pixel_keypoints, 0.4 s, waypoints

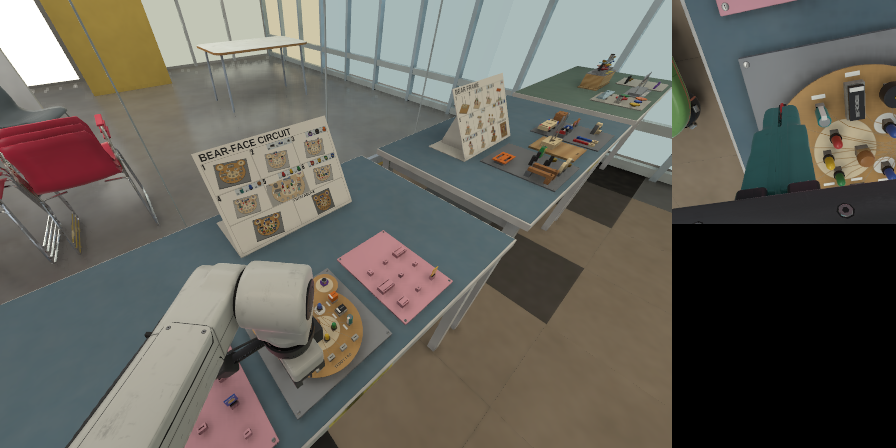R -64 247 455, 0 74 67, -63 -53 57, 1. Base. Camera 584, 0 -74 -67

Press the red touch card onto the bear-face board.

R477653586483704575477693567 B500500500
